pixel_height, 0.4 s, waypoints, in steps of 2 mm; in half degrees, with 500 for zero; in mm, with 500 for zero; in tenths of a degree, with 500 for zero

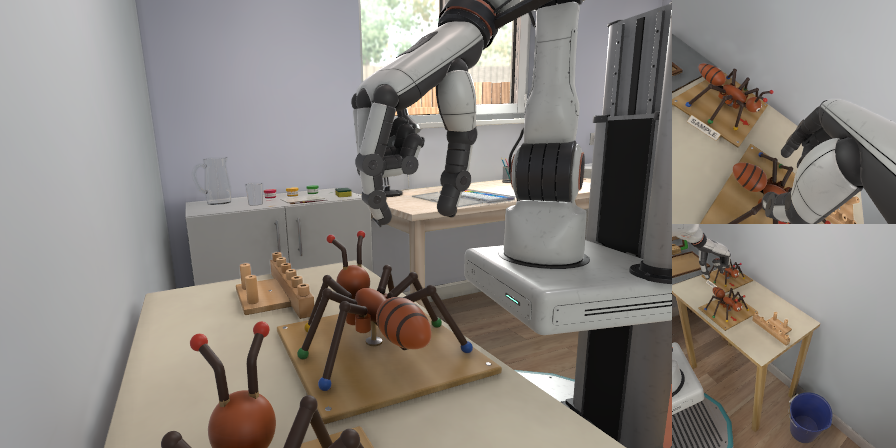R 82 76 437, 0 100 -1, -93 -1 -36, 37, tips 21 26 176, 21 107 178, 9 61 104, -14 57 93, -30 55 84. Base. Camera 992, -1 21 98, 100 5 0

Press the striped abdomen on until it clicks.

R423181469501500499499t500500500i500500500m500500500r500500500l500500501 B500500500
